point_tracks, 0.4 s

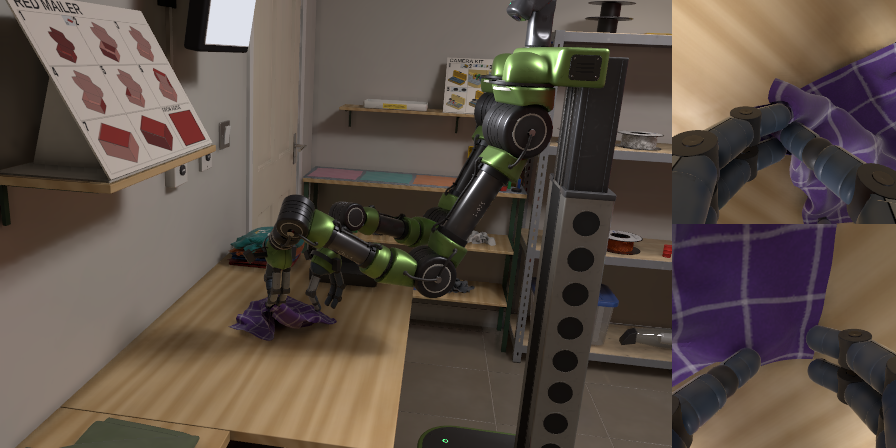R -30 206 1603, -4 96 27, 70 -16 70, 28, tips 0 -23 145, 12 22 147, -12 22 147. L -147 176 1448, -13 95 28, -44 -31 84, 0, tips 0 7 146, 12 -5 147, -12 -5 147. Base. Camera 678, 4 -96 -27
0: (325.1, 258.6, 1.571)
1: (316.8, 304.7, 1.586)
2: (330.0, 300.0, 1.620)
3: (0.000, -0.023, 0.145)
4: (0.012, 0.022, 0.147)
5: (-0.012, 0.022, 0.147)
10: (277.6, 250.1, 1.414)
11: (270.7, 296.5, 1.456)
12: (273.7, 299.9, 1.439)
13: (0.000, 0.007, 0.146)
14: (0.012, -0.005, 0.147)
15: (-0.012, -0.005, 0.147)
base: (0.000, 0.000, 0.000)

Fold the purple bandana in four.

0: (323.6, 270.6, 1.575)
1: (315.4, 316.5, 1.591)
2: (328.7, 311.7, 1.624)
3: (0.000, -0.023, 0.146)
5: (-0.012, 0.021, 0.147)
10: (277.5, 250.2, 1.415)
11: (270.6, 296.5, 1.456)
12: (273.6, 300.0, 1.439)
13: (0.000, -0.017, 0.132)
14: (0.012, 0.015, 0.137)
15: (-0.012, 0.013, 0.137)
